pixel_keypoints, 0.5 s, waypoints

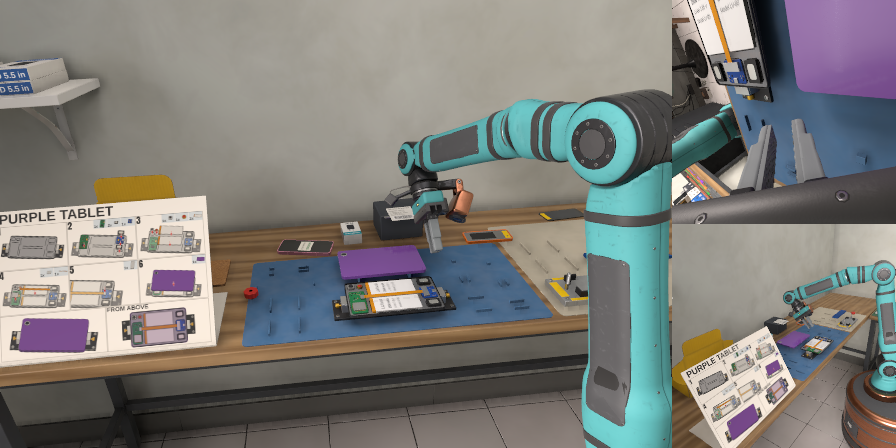R 235 54 1114, 14 96 -24, -9 26 96, 17. Base. Camera 614, -5 -90 -43

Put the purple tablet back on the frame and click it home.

R614462526593520526597530520 B500500500
